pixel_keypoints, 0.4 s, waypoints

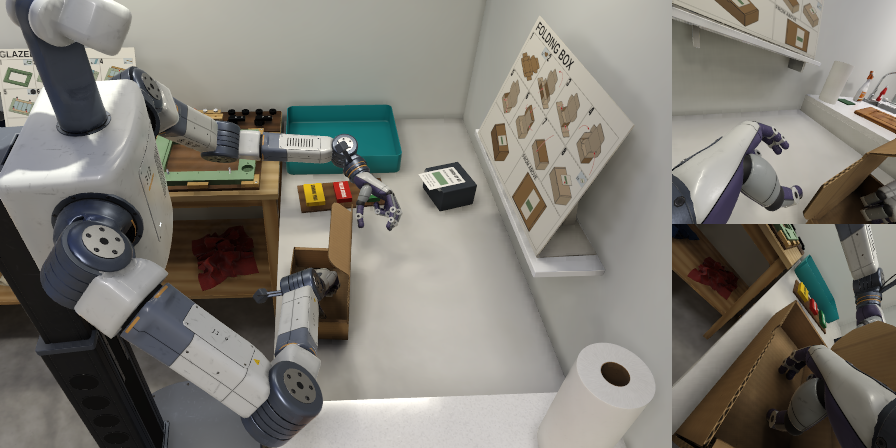R -32 192 1309, 26 68 68, 2 -71 70, 52, tips 15 12 124, 24 80 125, 6 79 125, -10 40 66, -21 39 59. L 99 -1 1355, -10 97 -20, -97 -5 25, 56, tips 15 -11 124, 23 -82 126, 6 -82 125, -10 -40 66, -22 -39 59. Base. Camera 1854, 1 -73 -68

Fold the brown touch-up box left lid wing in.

R472577507485638509486609501t509506501i500499501m500500500r499500500l500500500 L531430502513497502542499502t501500500i500500500l500500500 B500500500
